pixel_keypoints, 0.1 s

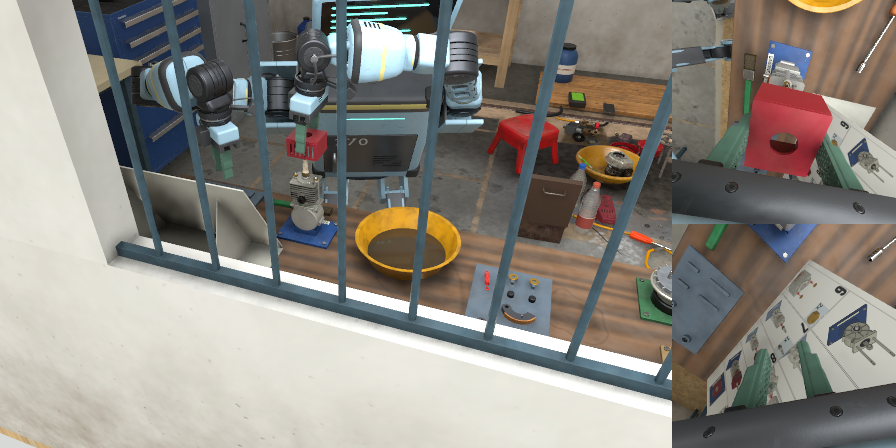R -250 -122 1204, 1 79 61, 57 50 -65, 30. L -66 -190 1226, -9 78 62, -34 56 -75, 63. Base. Camera 846, -1 -80 -60

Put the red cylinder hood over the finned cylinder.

R380344500 L472301501463384504475363498 B500500500
